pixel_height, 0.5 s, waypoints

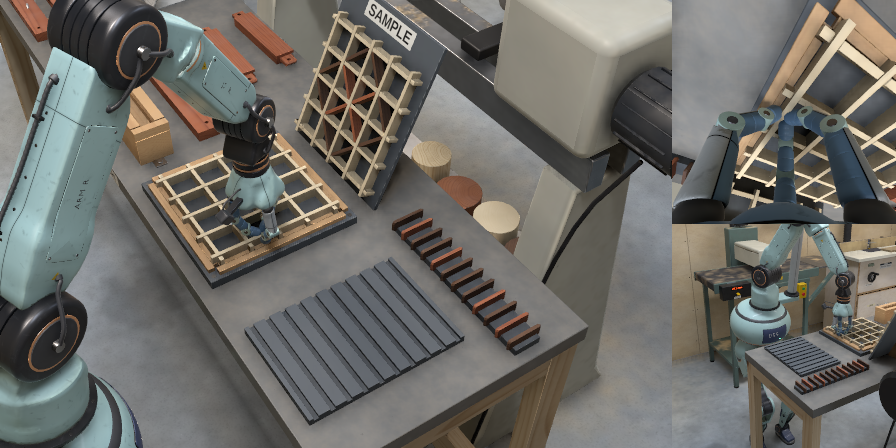R -135 1052 1024, 4 100 -2, -54 3 84, 2, tips 0 -11 146, 5 6 144, -5 6 143. Base. Camera 1092, 0 71 70, 100 1 0

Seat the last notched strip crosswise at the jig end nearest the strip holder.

R261232040501500501498t500503499i497498499m503498499 B500500500
